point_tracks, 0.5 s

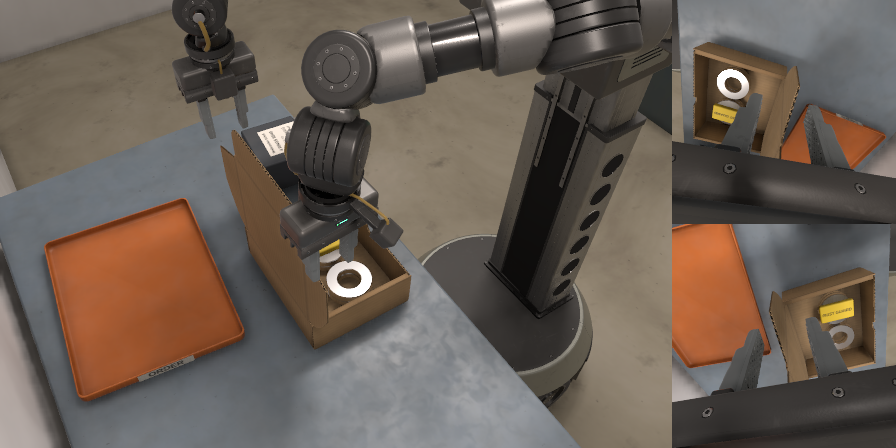R -171 -156 1029, 4 68 73, 89 -35 28, 43. L -8 48 851, -1 62 79, -82 45 -36, 42. Base. Camera 1805, -2 -65 -76
0: (211.7, 56.5, 0.941)
1: (206.4, 129.3, 1.021)
2: (244.1, 116.9, 1.038)
10: (328.7, 200.1, 0.756)
11: (308.7, 271.7, 0.839)
12: (348.4, 248.9, 0.862)
base: (0.000, 0.000, 0.000)

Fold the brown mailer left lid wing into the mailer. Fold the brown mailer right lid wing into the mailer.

0: (206.2, 60.0, 0.935)
1: (202.8, 133.9, 1.012)
2: (238.0, 120.3, 1.032)
10: (319.1, 200.4, 0.755)
11: (299.6, 270.6, 0.839)
12: (339.6, 251.4, 0.858)
